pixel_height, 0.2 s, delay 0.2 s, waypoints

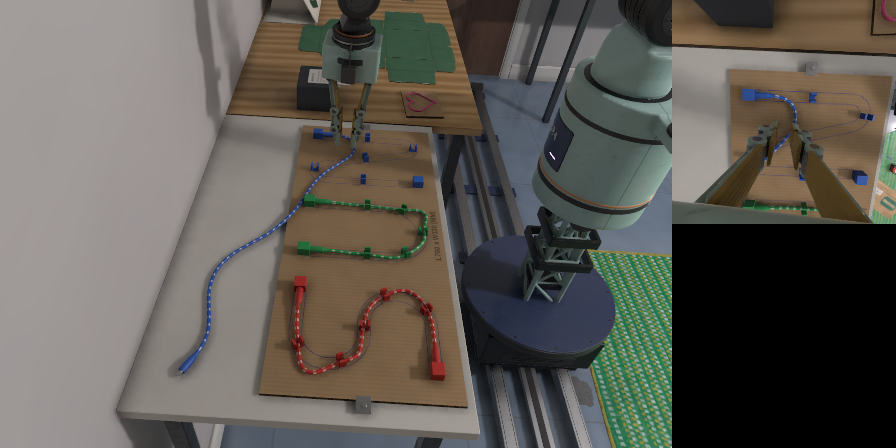R 55 703 1033, 0 100 1, 99 0 -14, 23. Camera 757, 3 70 72, 100 -4 0

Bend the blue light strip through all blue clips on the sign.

R349140051499551500500
